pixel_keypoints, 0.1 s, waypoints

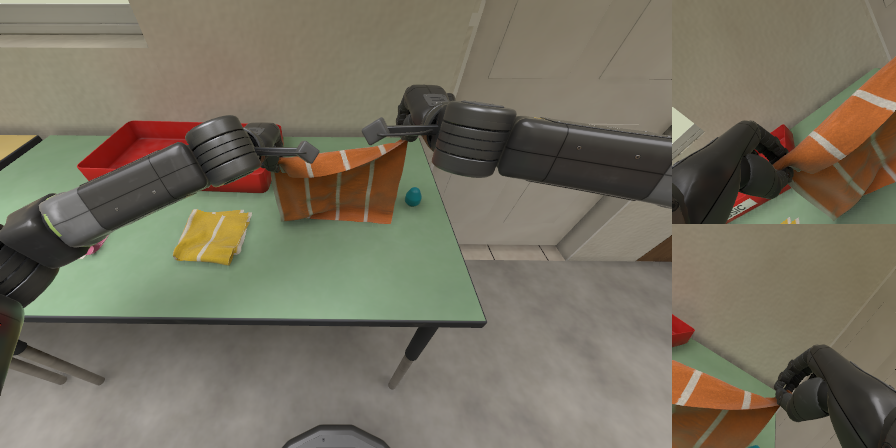R 126 -171 507, -4 14 99, 1 -99 14, 0, tips 15 45 121, 21 54 124, 4 55 124, -12 52 122, -28 54 109. L -123 -121 565, 0 35 94, -1 94 -35, 0, tips 15 -42 122, 21 -55 125, 4 -53 124, -13 -50 122, -27 -51 110. Base. Head 0 40. Camera 512, 0 -68 -74

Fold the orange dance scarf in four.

R591333489567401486567382491t501505498i499496498m500498499r500500500l500500500 L424384487438445489439432489t501492497i500506498m500502499l500499500 B500499500 E504500
